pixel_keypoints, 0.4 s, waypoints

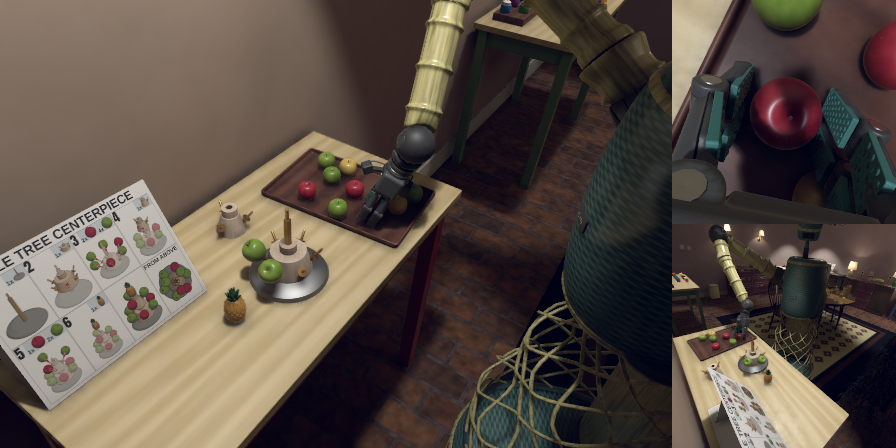R 89 -35 1328, -39 62 68, 31 -61 73, 56. Camera 866, 3 -76 -65

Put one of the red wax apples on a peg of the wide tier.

R556430500531487505537468494
